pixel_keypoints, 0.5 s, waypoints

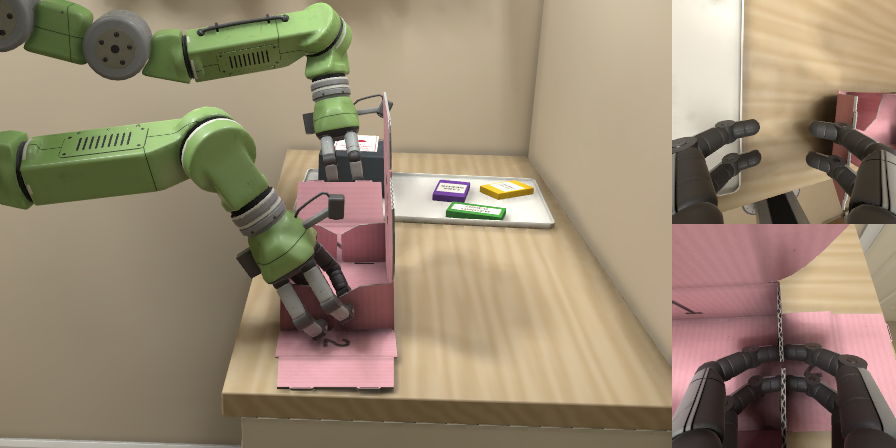R 4 116 1062, 55 79 26, -3 34 -94, 0, tips 18 -8 130, 18 6 131, -18 7 130, -18 -7 130. L 19 -45 1387, 17 99 -1, -3 -1 -100, 48, tips 18 32 131, 18 -32 131, -18 -32 131, -18 32 130. Base. Camera 481, 3 -94 -34

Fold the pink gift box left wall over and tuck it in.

R442541504501651506501666502t500515489i500477480m500475481r500524482 L498341500t500500500i500500500m500500500r500500500 B500500500
